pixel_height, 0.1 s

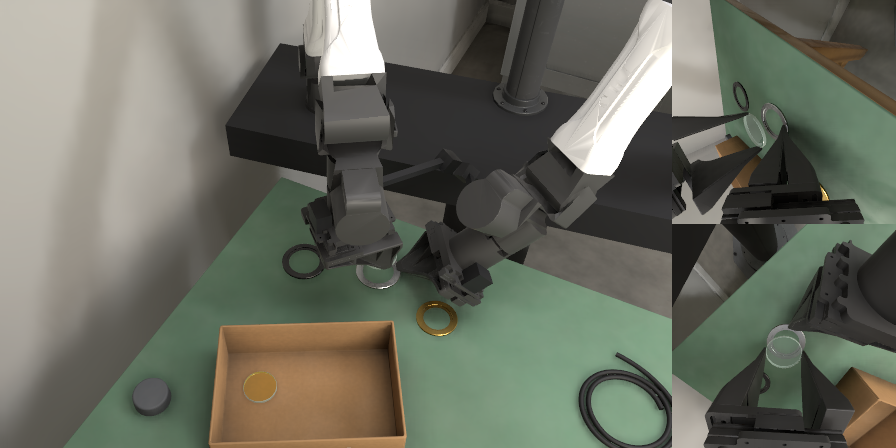R 60 672 558, 0 100 3, 35 3 -94, 47. L 94 705 560, -71 70 -6, 70 71 7, 0. Camera 718, 0 74 67, 100 0 0

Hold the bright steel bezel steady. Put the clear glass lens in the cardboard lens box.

R375241075503505500499 L402263013500500500500
